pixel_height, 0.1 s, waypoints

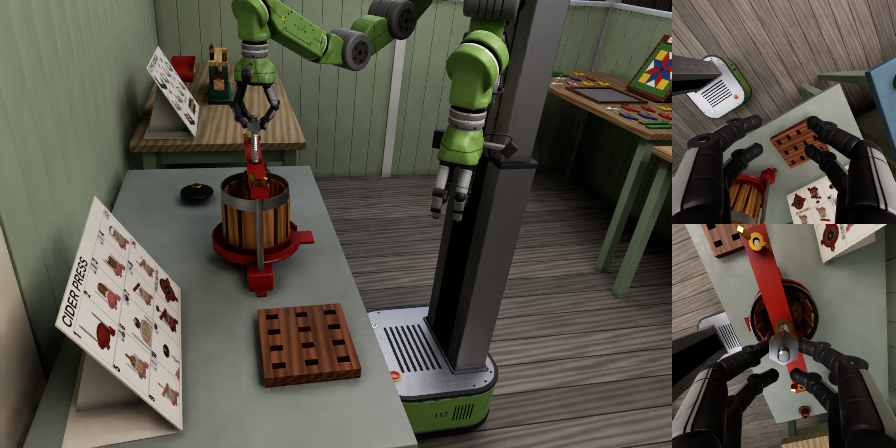R -169 391 1199, 0 100 0, -100 0 8, 28, tips 18 -22 147, 18 22 147, -18 14 145, -18 -14 145. L 230 410 834, 0 100 0, -36 0 -93, 49, tips 19 33 147, 18 -32 147, -18 -33 147, -18 33 147. Base. Camera 765, 3 48 88, 100 -6 0

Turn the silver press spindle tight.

R255120375500492500501t500499500i500501500m500499499r500502499 L449204356500500500501t500500500i500499500m500499500r500500500 B500500500
